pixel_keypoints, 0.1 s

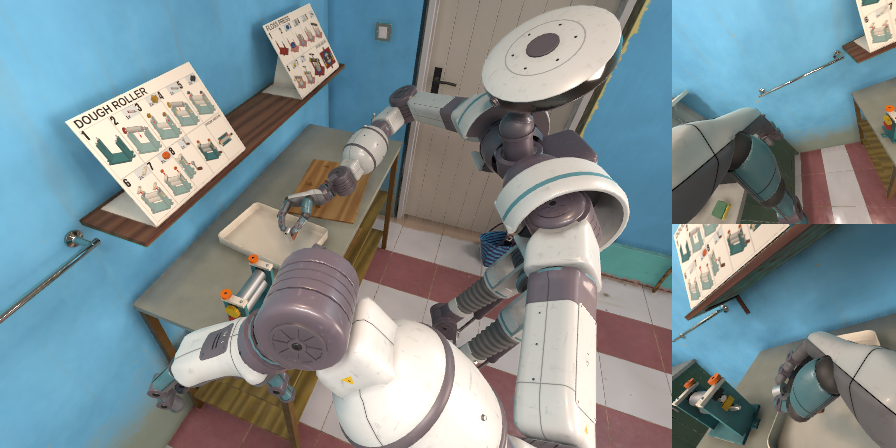R -160 14 1269, -32 91 -27, -93 -24 27, 14, tips 22 40 153, 34 75 154, 9 74 154. L -140 224 499, 0 75 67, 100 1 -1, 119, tips 21 14 152, 30 -130 154, 6 -130 154. Base. Camera 1796, 0 -75 -67

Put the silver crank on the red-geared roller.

R461475479449521467443519464t500516495i499493498m499490496 L377677499447748500345746500 B500500500
